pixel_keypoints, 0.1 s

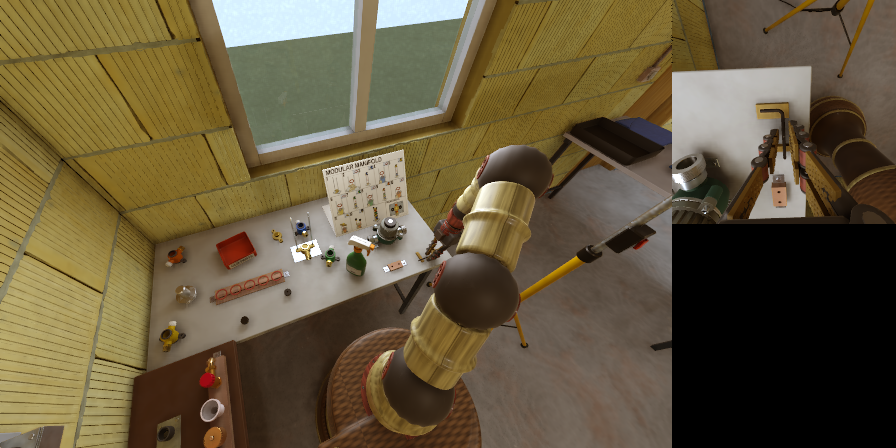R 402 129 1053, -15 65 75, 36 74 -57, 16. Base. Camera 942, 0 -61 -79

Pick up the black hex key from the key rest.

R606519505591540504596550505 B500500500
